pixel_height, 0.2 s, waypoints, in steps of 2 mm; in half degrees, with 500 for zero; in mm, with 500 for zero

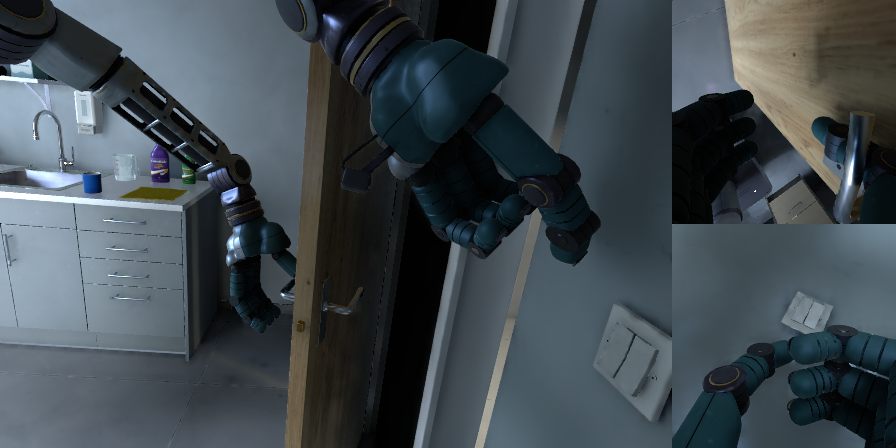R 226 100 347, 73 62 -29, -3 45 89, 0, tips 0 0 232, 37 18 173, 0 18 173, -37 18 173. L -86 475 821, 41 90 -13, 85 -43 -30, 71, tips 0 50 231, 37 -49 235, 0 -49 235, -37 -49 235. Camera 1415, 3 29 96, 100 -9 0

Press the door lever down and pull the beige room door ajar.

R560239658t500500500i500500500m500501501r500500500 L265302473499509501501t500502500i500501500m500501500r500501500
